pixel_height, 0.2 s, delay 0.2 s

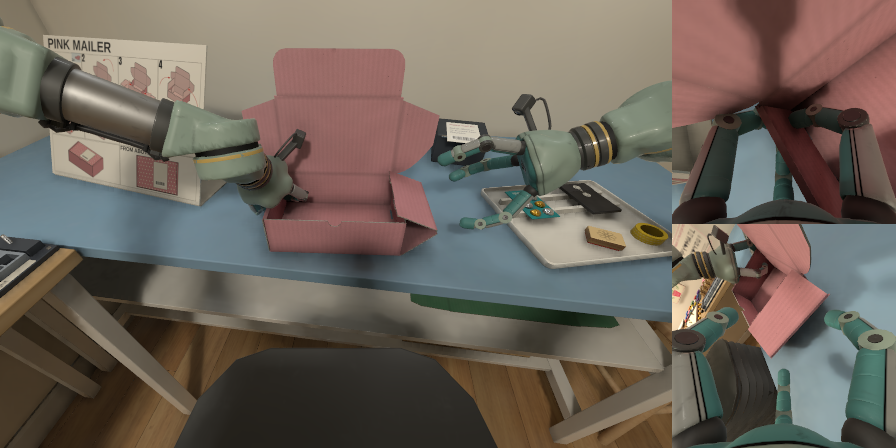R 198 252 377, -84 51 18, 53 83 15, 105, tips 0 -64 147, 51 29 147, -51 29 147. L -113 329 461, 7 75 65, 98 9 -20, 3, tips 0 15 132, 5 -5 133, -5 -4 133. Base. Head 0 41. Camera 357, 0 66 75, 100 0 0

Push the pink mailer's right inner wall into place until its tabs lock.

R456192085509502483470t500513500i484491496m516491496 L279199016505499502508t500485489i477515476m522514476 B500500500
